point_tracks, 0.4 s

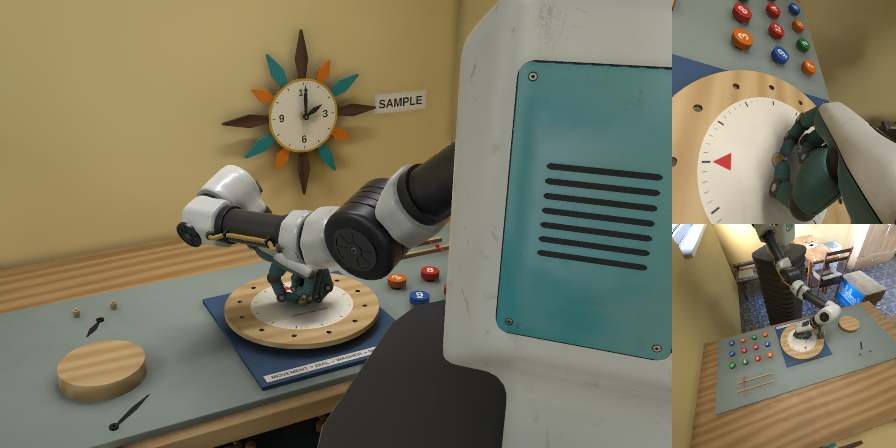R -54 133 1160, 1 93 37, 100 1 -5, 2, tips 18 35 106, 20 57 108, 7 46 62, -10 43 56, -22 41 51. Base. Camera 590, 0 -93 -37
0: (299.8, 236.5, 1.116)
1: (295.2, 304.8, 1.160)
2: (308.6, 305.0, 1.159)
3: (0.018, 0.035, 0.106)
4: (0.020, 0.057, 0.108)
5: (0.007, 0.046, 0.062)
6: (-0.010, 0.043, 0.056)
7: (-0.022, 0.041, 0.051)
base: (0.000, 0.000, 0.000)

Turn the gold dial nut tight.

0: (299.6, 237.0, 1.116)
1: (295.6, 305.6, 1.160)
2: (307.9, 305.1, 1.161)
3: (0.018, 0.037, 0.105)
4: (0.020, 0.054, 0.106)
6: (-0.010, 0.043, 0.055)
